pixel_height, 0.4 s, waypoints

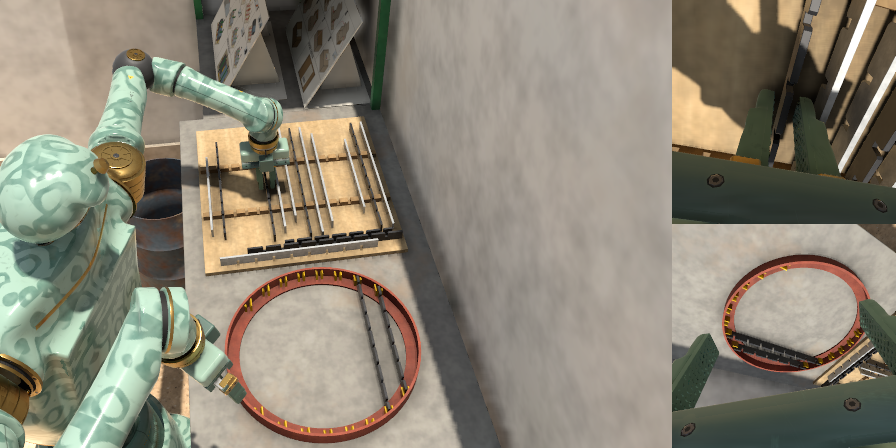R -158 864 501, 14 96 24, -80 -3 60, 110. L -133 1141 1182, 0 100 0, 98 0 19, 17. Base. Camera 1176, 2 74 68, 100 -3 0

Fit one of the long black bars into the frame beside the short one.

R206370311 L265181038500500500483 B500500500
